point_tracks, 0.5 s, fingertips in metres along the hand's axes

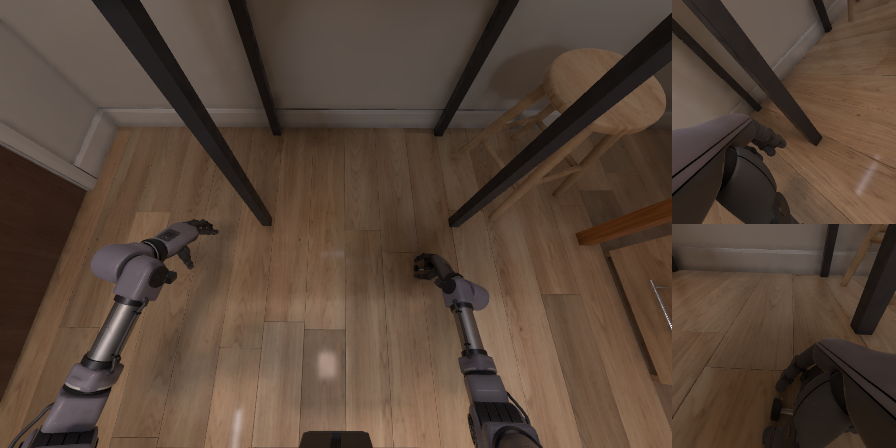R 300 161 930, -53 26 81, 25 -86 45, 24, tips 15 19 124, 23 73 126, 5 44 74, -11 40 66, -27 37 60. L -392 68 739, 0 36 93, -38 86 -34, 96, tips 15 12 123, 26 -105 124, 5 -106 125, -16 -106 122, -40 -102 103. Base. Head 0 69. Camera 942, 0 -36 -93
0: (446.0, 262.4, 0.833)
1: (416.4, 272.7, 0.920)
2: (417.8, 261.4, 0.940)
3 thumb: (0.015, 0.019, 0.124)
4 index: (0.023, 0.073, 0.126)
5 middle: (0.005, 0.044, 0.074)
6 ring: (-0.011, 0.040, 0.066)
7 little: (-0.027, 0.037, 0.060)
10: (176.5, 233.0, 0.627)
11: (189.1, 264.8, 0.720)
12: (211.2, 229.2, 0.759)
13 thumb: (0.015, 0.012, 0.123)
14 index: (0.026, -0.105, 0.124)
15 middle: (0.005, -0.106, 0.125)
16 ring: (-0.016, -0.106, 0.122)
17 little: (-0.040, -0.102, 0.103)
base: (0.000, 0.000, 0.000)
head: (0.002, 1.200)

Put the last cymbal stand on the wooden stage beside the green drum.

0: (445.4, 262.5, 0.837)
1: (416.1, 272.8, 0.924)
2: (417.4, 261.5, 0.944)
6 ring: (-0.011, 0.041, 0.066)
10: (176.5, 233.0, 0.627)
11: (189.1, 264.8, 0.720)
12: (211.2, 229.1, 0.759)
